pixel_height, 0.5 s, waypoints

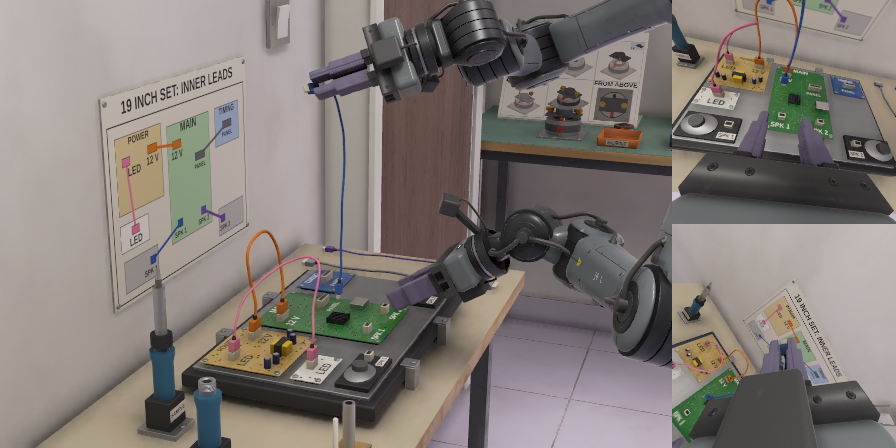R -18 230 1337, -94 33 5, -27 -85 46, 12. L 97 529 1345, -79 53 32, 37 0 93, 43. Base. Camera 645, 0 30 95, 100 0 0

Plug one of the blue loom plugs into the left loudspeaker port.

R321083415500500500488 L403291116 B500500500
